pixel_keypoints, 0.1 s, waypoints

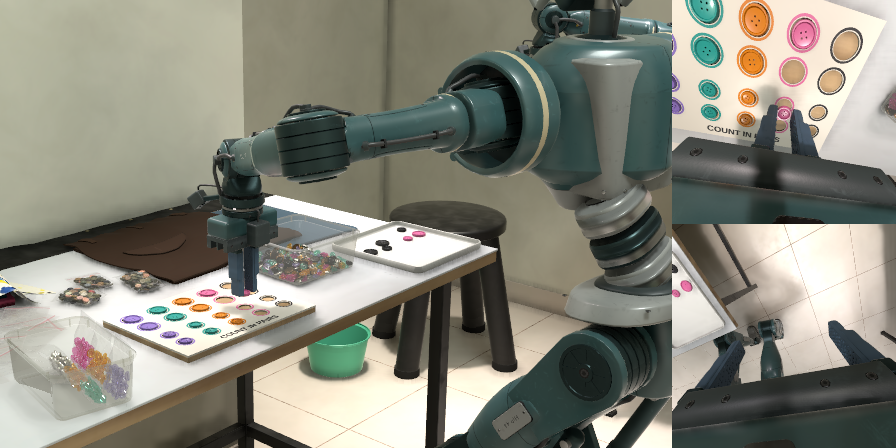R 416 -203 2024, -1 96 28, 78 -17 60, 110. L -146 98 1601, -1 96 29, 66 -22 72, 18. Base. Camera 602, 1 -96 -29

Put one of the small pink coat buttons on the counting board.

L407501504416604503400612505 B500500500
